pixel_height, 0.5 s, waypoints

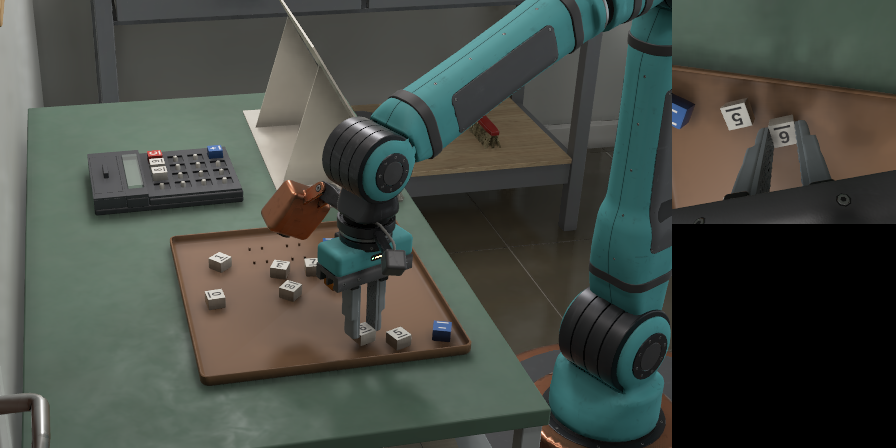R 48 755 1179, 0 100 0, -83 1 -56, 22. Base. Camera 791, 1 46 89, 100 -2 0

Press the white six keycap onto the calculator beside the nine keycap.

R333255098500482500478 B501500500
